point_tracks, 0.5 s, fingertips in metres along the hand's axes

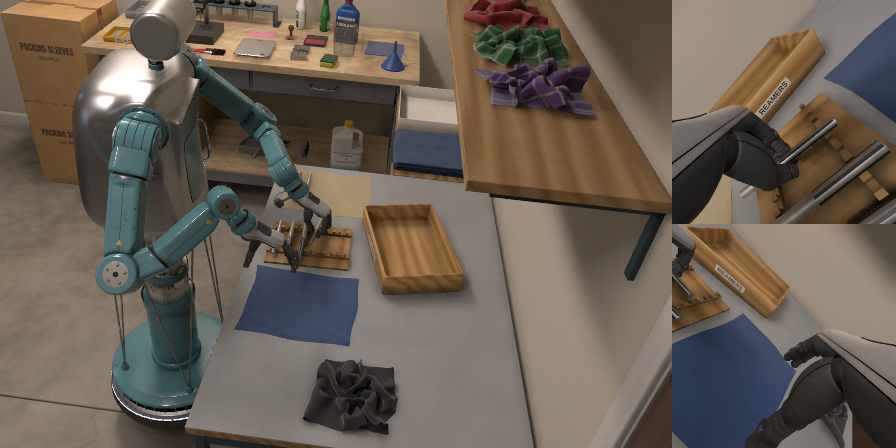R -166 102 1510, -6 80 59, 100 4 5, 96, tips 15 -12 123, 21 106 124, 4 106 125. L -60 27 1823, -6 80 59, -99 -10 3, 0, tips 15 -40 124, 21 -52 125, 4 -53 124. Base. Camera 1960, 6 -80 -59
0: (268.8, 225.3, 1.439)
1: (245.9, 262.5, 1.508)
2: (292.0, 264.2, 1.513)
3 thumb: (0.015, -0.012, 0.123)
4 index: (0.021, 0.106, 0.124)
5 middle: (0.004, 0.106, 0.125)
10: (317.2, 199.1, 1.752)
11: (312.1, 231.5, 1.823)
12: (318.6, 232.2, 1.822)
13 thumb: (0.015, -0.040, 0.124)
14 index: (0.021, -0.052, 0.125)
15 middle: (0.004, -0.053, 0.124)
base: (0.000, 0.000, 0.000)

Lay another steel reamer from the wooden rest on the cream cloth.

0: (268.8, 225.3, 1.439)
1: (245.8, 262.5, 1.508)
2: (292.0, 264.2, 1.513)
10: (317.9, 189.1, 1.767)
11: (312.8, 221.5, 1.838)
12: (319.3, 222.2, 1.838)
15 middle: (0.004, -0.053, 0.125)
